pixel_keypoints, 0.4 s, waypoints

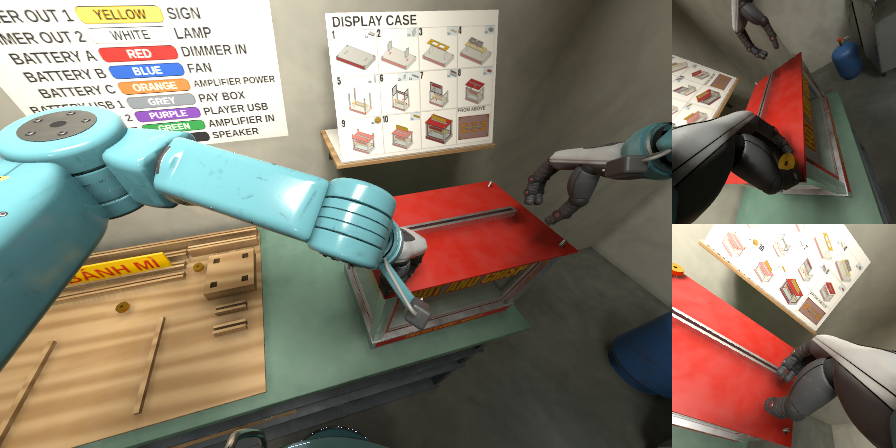R 361 -29 419, 0 71 70, 0 -70 71, 36, tips 15 21 124, 21 72 125, 4 72 126. L 99 95 403, 0 71 70, -71 49 -50, 23, tips 15 -27 124, 21 -64 125, 5 -65 125. Base. Head 0 45. Camera 644, 0 -71 -70

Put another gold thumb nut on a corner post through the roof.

R756376500t500500500i500499500m500500500 L573511502548598497566570506t499505500i500494500m500495500 B500500500 E501500
